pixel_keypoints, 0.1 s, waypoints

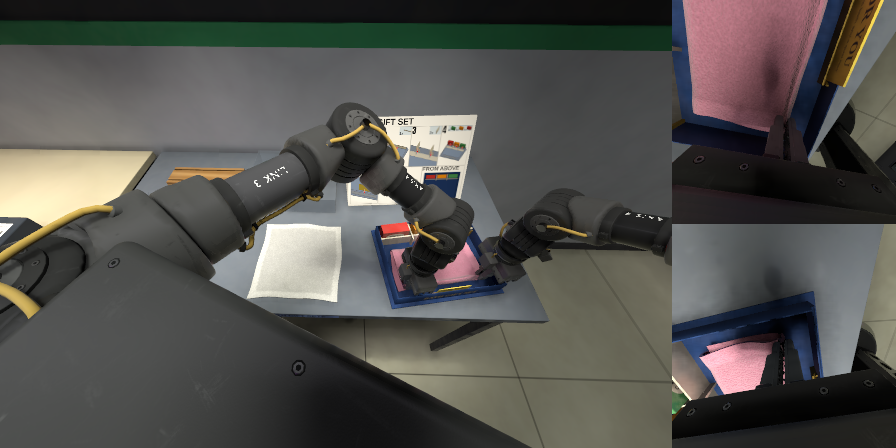R 424 146 690, 0 58 81, 14 80 -58, 4. L 207 171 673, 0 58 81, 13 81 -58, 4. Base. Head 25 54. Camera 682, 0 -58 -81

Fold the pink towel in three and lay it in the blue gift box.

R668543500641563507648583492 L584561500574599492569578508 B500500500 E498500
